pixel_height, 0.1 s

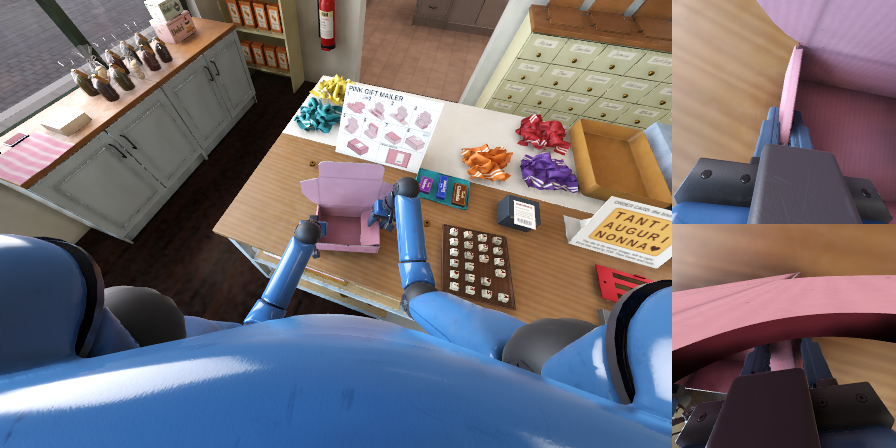R 153 753 419, -26 97 1, 96 26 -5, 38. L -75 783 429, 4 81 58, 100 0 -7, 14. Base. Camera 827, 0 88 48, 100 0 0

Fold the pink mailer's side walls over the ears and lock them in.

R374224062510501476499 L316224044500500500497 B500500500
